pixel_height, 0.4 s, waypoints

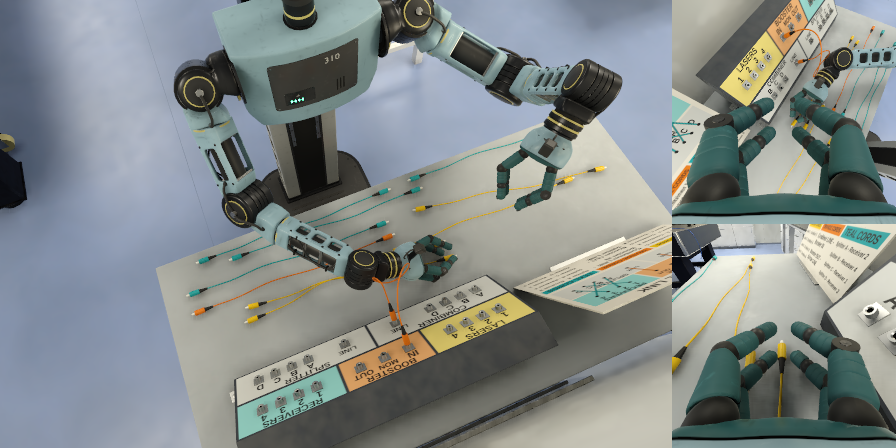R 227 1033 355, 91 33 25, 26 0 -96, 13, tips 19 -15 131, 19 15 131, -19 15 131, -19 -15 131. L 306 777 383, -43 71 -56, -79 0 61, 20, tips 19 18 131, 19 -18 131, -19 -17 131, -19 17 131. Base. Camera 1075, -3 92 39, 100 3 0

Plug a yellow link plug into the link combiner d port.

R445255038501484499501t500499500i500500499m500500500r500500500 L512195299500500500499t500500500m500500499r500500500 B500500500
